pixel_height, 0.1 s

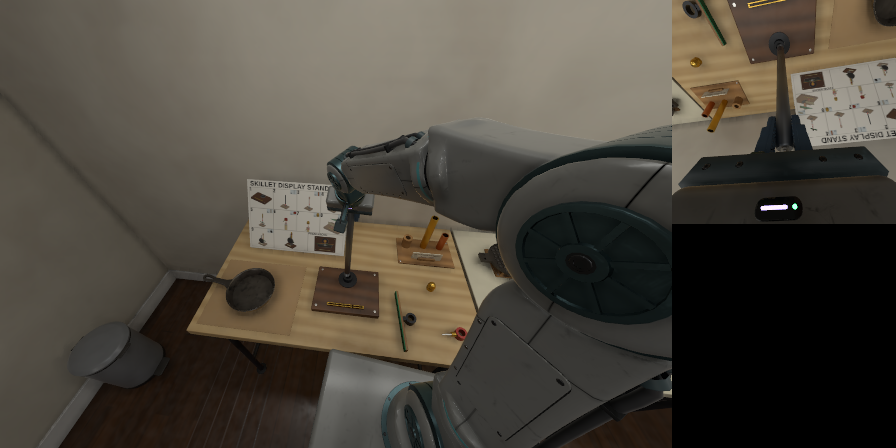R 42 437 458, 7 92 39, -98 0 18, 21. Base. Camera 792, 0 71 70, 100 0 0

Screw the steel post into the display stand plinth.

R350216351500500500479 B500500500
